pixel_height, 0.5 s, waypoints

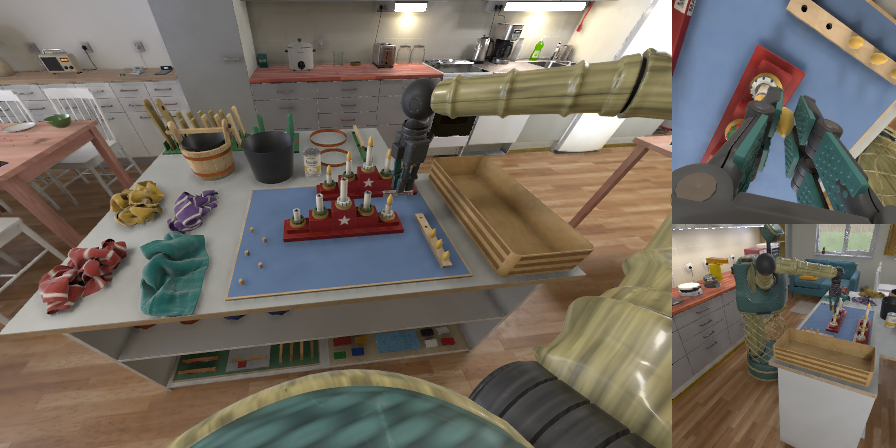R 197 400 602, 1 100 1, 34 0 -94, 14. Base. Head -20 43. Camera 593, 0 68 73, 100 0 0

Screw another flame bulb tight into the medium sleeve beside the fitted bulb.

R383171233499383500496 B500500500
